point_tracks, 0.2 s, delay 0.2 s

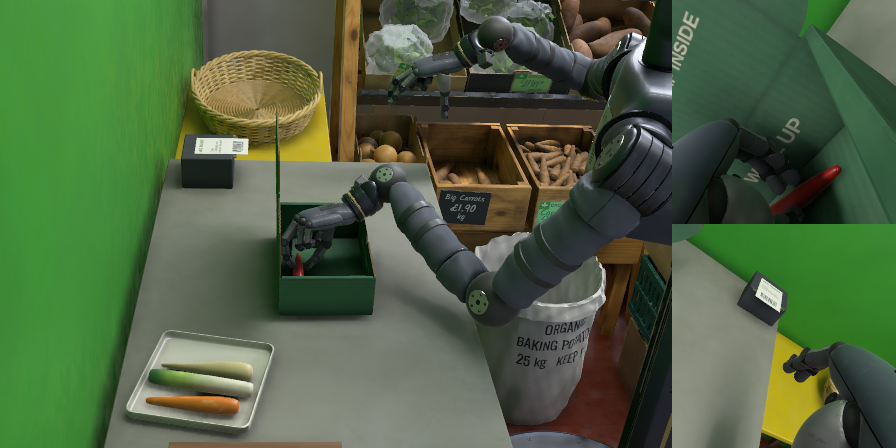R 178 -254 1911, -26 81 52, -96 -26 -6, 96, tips 15 -12 123, 23 106 124, 6 107 126, -10 40 66, -21 39 60. L -68 71 1663, -34 93 14, 92 29 27, 16, tips 13 -32 123, 24 -63 126, 6 -63 125, -10 -42 57, -22 -41 51. Base. Camera 954, 5 -85 -52
0: (434.9, 54.8, 1.849)
1: (443.0, 112.8, 1.915)
2: (391.6, 98.2, 1.907)
3: (0.015, -0.012, 0.123)
4: (0.023, 0.106, 0.124)
5: (0.006, 0.107, 0.126)
6: (-0.010, 0.040, 0.066)
7: (-0.021, 0.039, 0.060)
10: (320.5, 201.3, 1.646)
11: (307.9, 263.6, 1.668)
12: (290.0, 258.1, 1.659)
13: (0.013, -0.032, 0.123)
14: (0.024, -0.063, 0.126)
15: (0.006, -0.063, 0.125)
16: (-0.010, -0.042, 0.057)
17: (-0.022, -0.041, 0.051)
base: (0.000, 0.000, 0.000)

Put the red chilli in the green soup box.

0: (434.8, 54.8, 1.848)
1: (443.0, 112.8, 1.915)
2: (391.6, 98.3, 1.907)
3: (0.016, -0.012, 0.123)
4: (0.024, 0.106, 0.124)
5: (0.006, 0.106, 0.125)
10: (320.5, 201.5, 1.647)
11: (314.3, 265.7, 1.672)
12: (283.8, 256.4, 1.656)
13: (0.016, -0.014, 0.125)
14: (0.024, -0.070, 0.125)
15: (0.006, -0.072, 0.125)
16: (-0.010, -0.040, 0.065)
17: (-0.022, -0.040, 0.057)
